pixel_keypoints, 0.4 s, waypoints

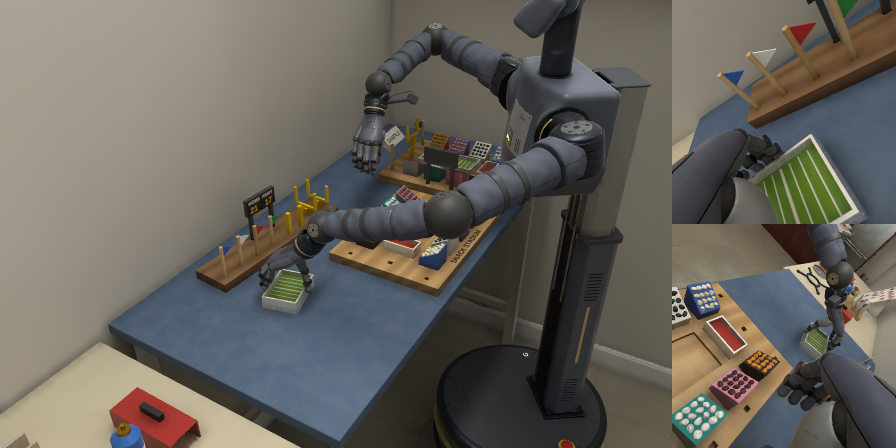R 108 -166 1757, 3 85 53, -29 51 -81, 50, tips 15 14 124, 21 80 125, 4 79 125, -12 80 122, -28 83 110. L -116 150 1554, 3 85 53, 94 15 -29, 86, tips 15 3 125, 21 -98 125, 4 -99 125, -12 -98 122, -27 -92 108. Base. Camera 976, -3 -85 -53

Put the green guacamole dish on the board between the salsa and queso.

R537351500540401502534420498t500501500i500500500m500500500r500500500l500500500 L448516492468581493435572490t501475501i500514502m500507500r500504501l499497499 B500500500
